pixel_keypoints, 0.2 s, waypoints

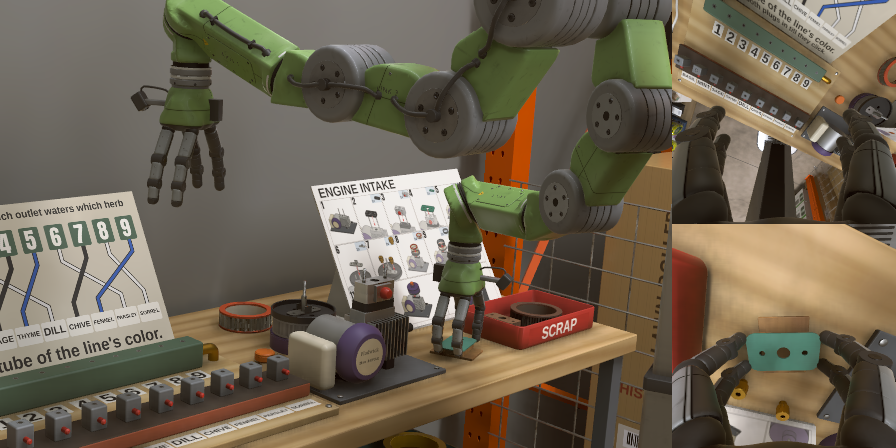R 217 208 1997, -5 98 21, -43 17 -89, 80, tips 19 -49 146, 18 47 146, -18 47 146, -18 -48 146. L -217 -52 1642, -5 98 21, 30 -18 93, 126, tips 18 74 147, 18 -74 147, -18 -74 147, -18 74 147. Base. Camera 635, 5 -98 -21

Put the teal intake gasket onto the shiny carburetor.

R624569499628657496612675503t500501500i500496500m500496500r500505500 L354324500 B500500500
